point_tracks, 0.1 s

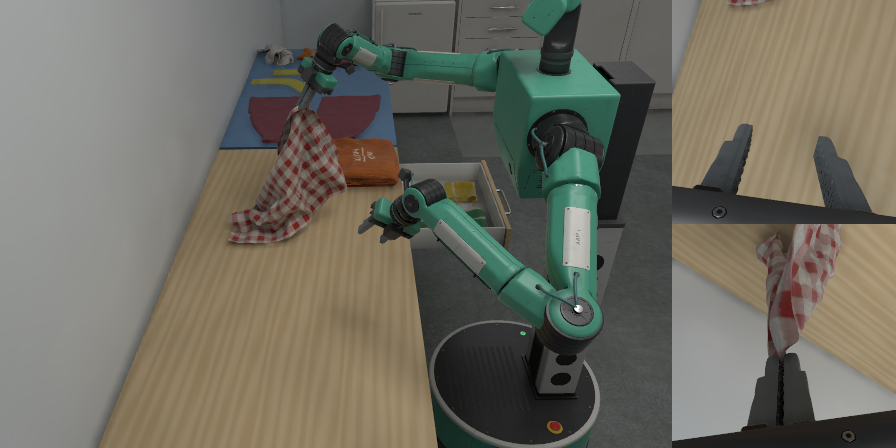R -97 -342 1689, -48 71 52, 58 70 -43, 2. L 89 22 1410, -47 37 81, 87 37 33, 51. Base. Camera 1896, -3 -82 -57
0: (320.5, 67.8, 1.627)
1: (298.8, 101.0, 1.694)
2: (303.1, 105.8, 1.685)
10: (400.2, 213.3, 1.313)
11: (384.8, 237.8, 1.422)
12: (359.7, 226.9, 1.398)
base: (0.000, 0.000, 0.000)

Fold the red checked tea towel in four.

0: (322.7, 60.2, 1.594)
1: (298.2, 93.2, 1.656)
2: (302.3, 97.8, 1.649)
10: (402.6, 214.5, 1.309)
11: (384.3, 235.1, 1.420)
12: (359.7, 226.2, 1.390)
